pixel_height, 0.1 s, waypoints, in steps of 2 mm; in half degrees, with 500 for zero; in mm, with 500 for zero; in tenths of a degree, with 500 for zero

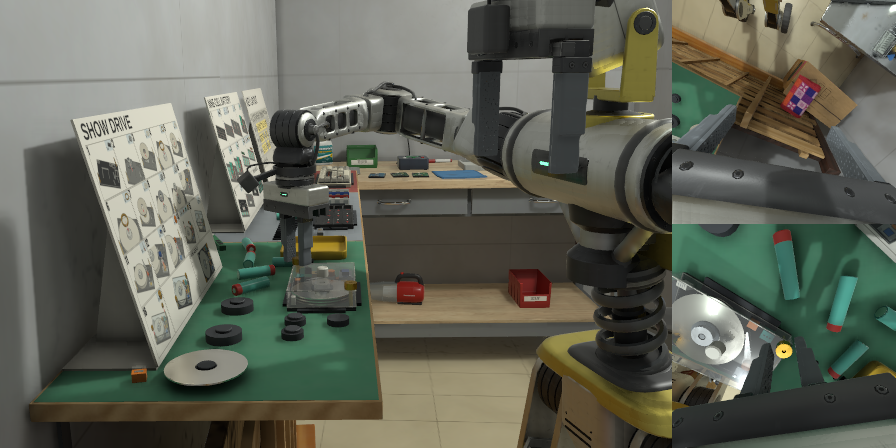R -69 293 1069, 0 100 0, -71 0 71, 27. L 153 64 557, 0 100 0, 27 0 -96, 110. Base. Camera 1348, 0 22 98, 100 2 0

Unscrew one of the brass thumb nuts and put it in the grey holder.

R296255527500584499500 L520148642 B500500500
